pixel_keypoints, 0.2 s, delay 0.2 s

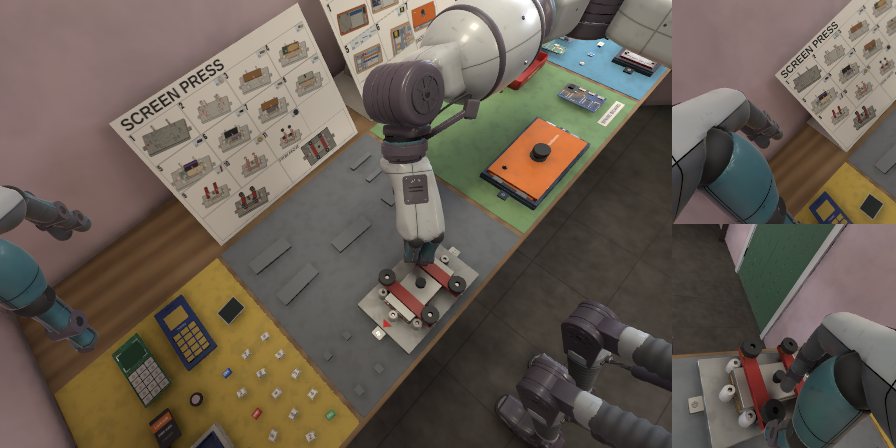R 138 31 600, 11 48 87, 4 88 -48, 21, tips 21 29 153, 23 87 155, 8 54 93. L -280 55 370, 10 47 88, 43 77 -47, 119, tips 21 14 152, 30 -130 154, 6 -130 154. Camera 648, -10 -47 -88

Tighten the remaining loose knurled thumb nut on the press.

R586475508576510509580545505t500500500i500500500m500500500 L131496502t500500500i500500500m500500500
